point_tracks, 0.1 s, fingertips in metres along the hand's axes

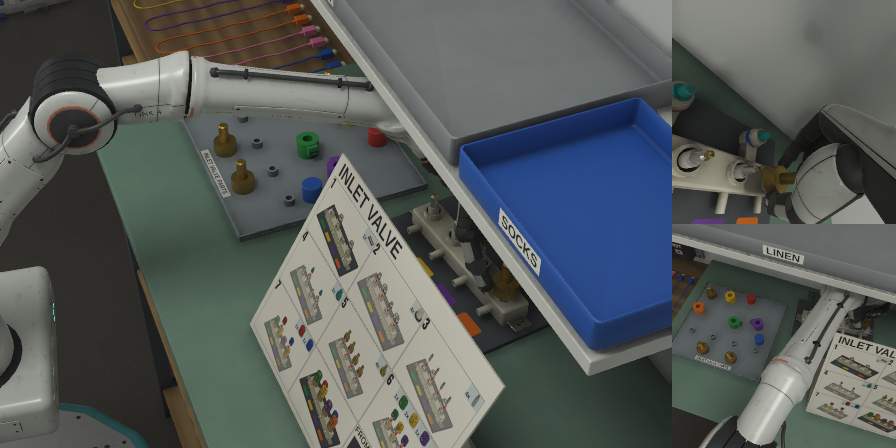R 237 74 1481, 7 95 30, 100 -8 0, 19, tips 22 37 176, 22 95 178, 9 61 105, -14 57 94, -30 56 85. Base. Camera 1130, -3 -74 -68
0: (503.6, 192.9, 1.445)
1: (491.8, 277.2, 1.481)
2: (520.1, 275.0, 1.481)
3 thumb: (0.022, 0.037, 0.176)
4 index: (0.022, 0.095, 0.178)
5 middle: (0.009, 0.061, 0.105)
6 ring: (-0.014, 0.057, 0.094)
7 little: (-0.030, 0.056, 0.085)
base: (0.000, 0.000, 0.000)

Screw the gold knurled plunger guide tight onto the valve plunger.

0: (503.7, 193.1, 1.445)
1: (497.7, 276.9, 1.481)
2: (514.4, 275.6, 1.481)
3 thumb: (0.022, 0.047, 0.175)
4 index: (0.023, 0.084, 0.176)
5 middle: (0.009, 0.061, 0.102)
6 ring: (-0.014, 0.057, 0.091)
7 little: (-0.030, 0.056, 0.082)
